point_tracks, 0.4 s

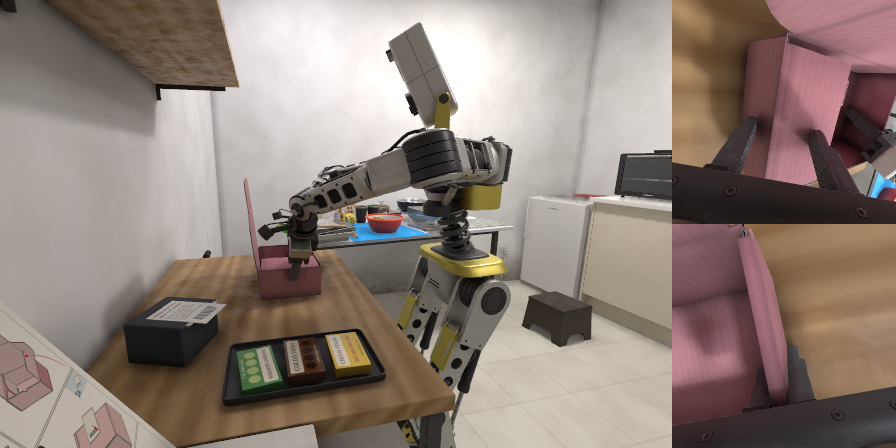R -162 126 1063, -38 92 9, -23 -19 95, 9. L -112 109 843, -23 73 64, -13 -68 72, 56. Base. Camera 1202, 0 -98 -20
0: (299.0, 227.7, 1.053)
1: (285.8, 262.9, 1.050)
2: (285.0, 260.2, 1.077)
10: (299.4, 232.2, 0.766)
11: (291.4, 254.3, 0.870)
12: (292.3, 276.9, 0.815)
base: (0.000, 0.000, 0.000)

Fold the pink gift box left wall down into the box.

0: (299.3, 228.0, 1.052)
1: (285.6, 262.7, 1.052)
2: (285.1, 260.9, 1.071)
10: (298.6, 232.0, 0.805)
11: (291.2, 265.1, 0.886)
12: (293.3, 281.3, 0.819)
